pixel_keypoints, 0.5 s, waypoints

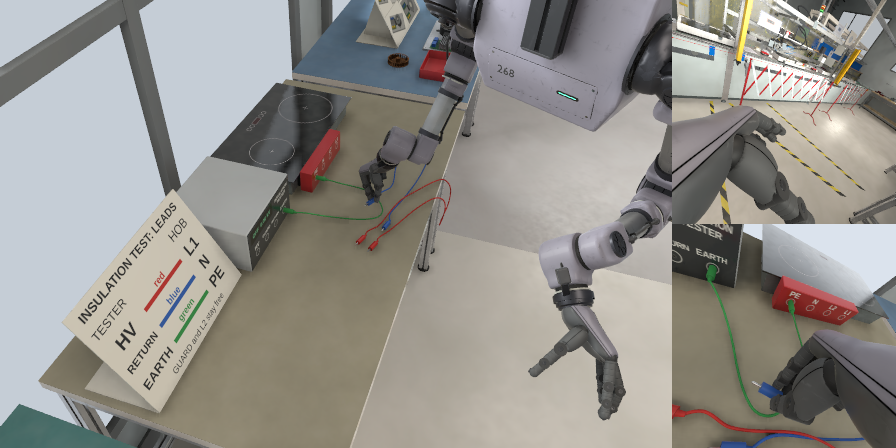R 106 -82 1684, 9 85 52, -61 -37 70, 5, tips 14 30 125, 21 51 126, 5 49 126, -11 40 60, -27 37 55. L 376 267 921, -52 85 -10, -81 -46 36, 96, tips 15 12 123, 26 -105 124, 5 -106 125, -16 -106 122, -40 -102 103. Base. Camera 1158, 0 -73 -69

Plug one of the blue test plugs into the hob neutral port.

R529381526531439518529437516t504531488i499482492m500485491r500501496l500501498 L767650501 B500500500
